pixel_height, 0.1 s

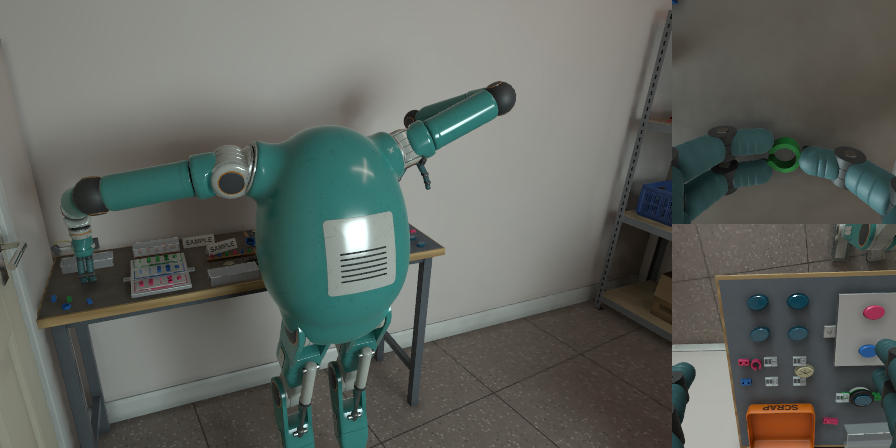R 266 502 1578, 1 100 1, -92 1 -40, 126, tips 0 -75 146, 12 74 147, -12 74 147. L -746 713 1280, 0 100 1, -38 -1 93, 16, tips 0 18 129, 12 -15 131, -12 -15 131. Base. Camera 722, 1 38 93, 100 -1 0

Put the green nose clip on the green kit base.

R409187219i500500500m500500500 L089276016500500500485t500498499i500503499m500503499 B500500500
